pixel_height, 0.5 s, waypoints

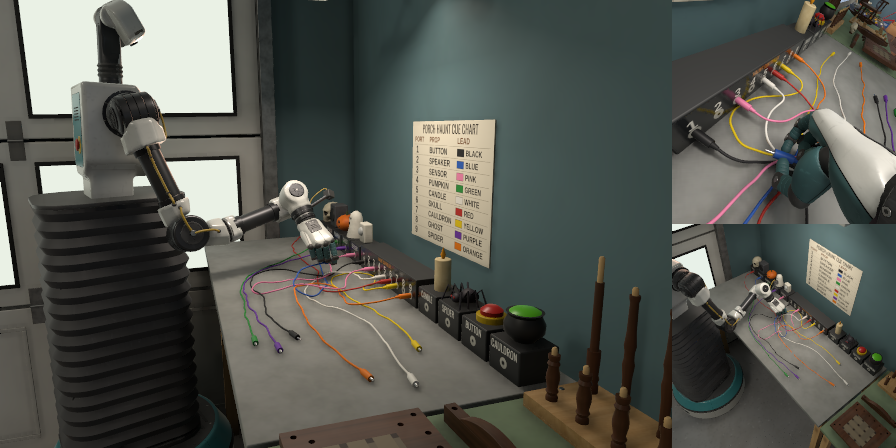R -24 385 1380, 20 97 14, 46 3 -89, 1, tips 18 35 106, 19 56 108, 7 45 63, -10 43 56, -22 42 51. Base. Camera 419, 0 19 98, 100 2 0

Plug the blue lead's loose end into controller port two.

R343270015500521500499t500505497i501495497m500500500r500499500l500500500 B500500500
